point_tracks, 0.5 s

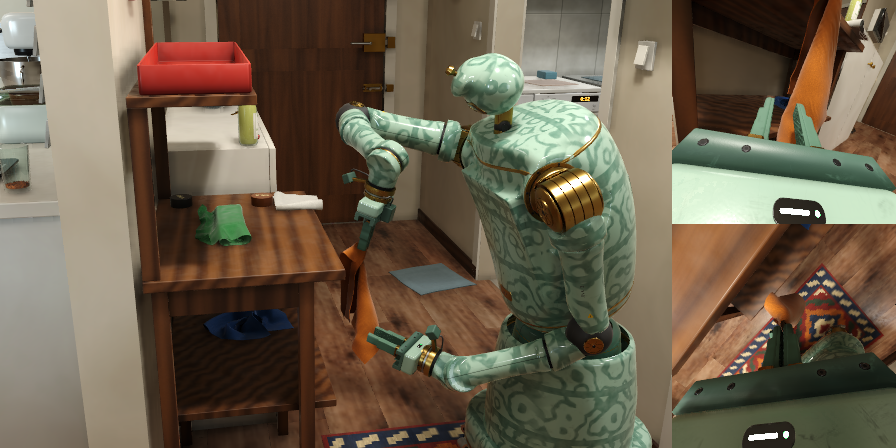R 64 46 1628, -24 88 41, 39 -30 87, 2. L 93 259 1637, -85 -34 39, 48 -26 84, 28. Base. Camera 1324, 0 -95 -31
0: (376.3, 196.4, 1.579)
1: (361.0, 244.8, 1.618)
2: (364.5, 241.6, 1.637)
10: (421.7, 356.3, 1.590)
11: (379.5, 330.6, 1.657)
12: (370.4, 338.7, 1.617)
base: (0.000, 0.000, 0.000)

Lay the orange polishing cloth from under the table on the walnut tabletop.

0: (376.3, 196.6, 1.579)
1: (361.1, 244.9, 1.618)
2: (364.5, 241.8, 1.637)
10: (418.6, 354.6, 1.603)
11: (375.9, 329.2, 1.666)
12: (367.4, 337.5, 1.625)
